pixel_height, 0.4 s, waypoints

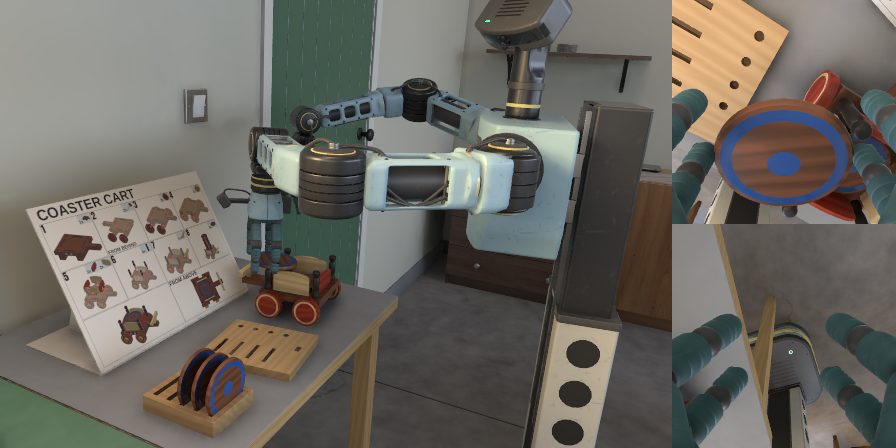R -71 374 1418, -1 100 1, 56 0 83, 47, tips 19 -32 131, 19 32 131, -19 31 131, -19 -31 131. L -125 383 1036, -4 100 -1, -22 0 97, 87, tips 19 52 131, 19 -52 131, -19 -52 131, -19 52 131. Base. Camera 533, 2 28 96, 100 -5 0

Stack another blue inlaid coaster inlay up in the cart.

R301204158500500500499i500500500m500500500r500500500 L291247142502471496501t500500500i500500501m500505501r500494500 B500500500
